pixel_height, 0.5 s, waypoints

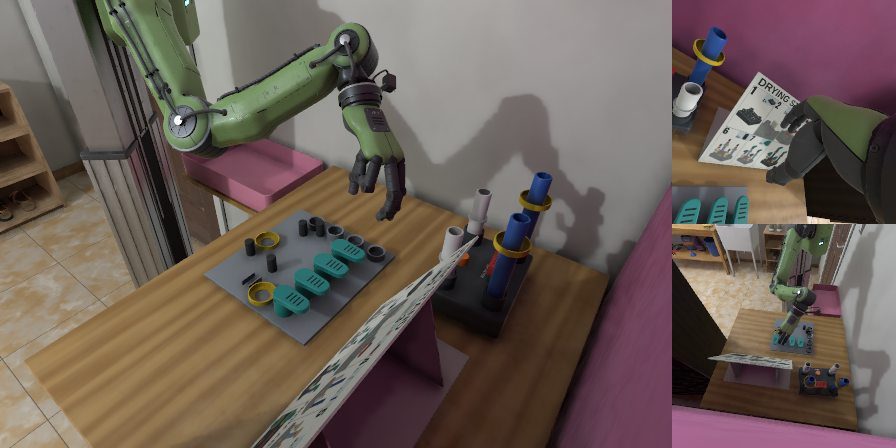R 54 373 545, -20 97 -17, 50 -5 -86, 71, tips 15 3 125, 24 90 125, 6 90 125, -10 40 66. Base. Camera 662, 0 61 79, 100 0 0

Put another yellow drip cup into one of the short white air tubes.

R310215169496445496500t500500500i500500500m500500500r500500500 B500500500
